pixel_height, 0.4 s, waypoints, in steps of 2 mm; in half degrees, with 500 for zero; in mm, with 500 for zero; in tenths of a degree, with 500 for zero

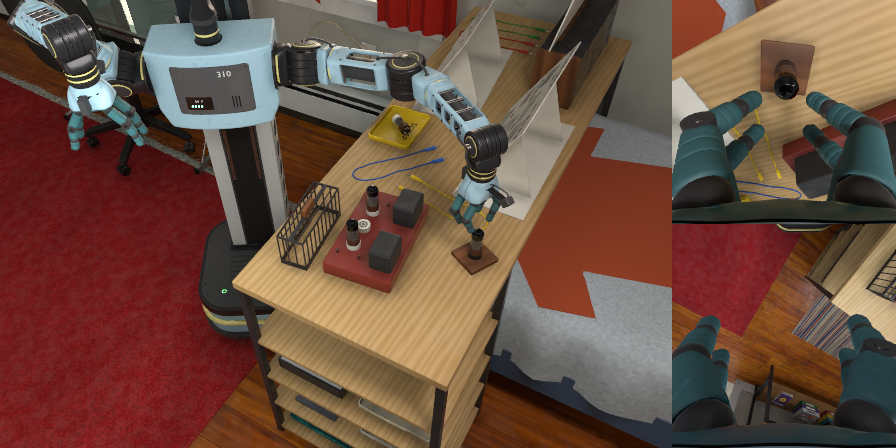R -509 773 993, 0 100 0, 100 0 2, 112, tips 19 -66 131, 19 66 131, -19 66 131, -19 -66 131. L 248 1046 980, 0 100 0, -82 0 -57, 39, tips 18 28 131, 19 -28 131, -19 -28 131, -19 28 131. Base. Camera 1969, -5 73 68, 100 6 0

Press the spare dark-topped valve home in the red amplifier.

R108135598500500500500i500500500m500500500 L472232437500499500499t500500500i500500500m500500500r500500500 B500500500
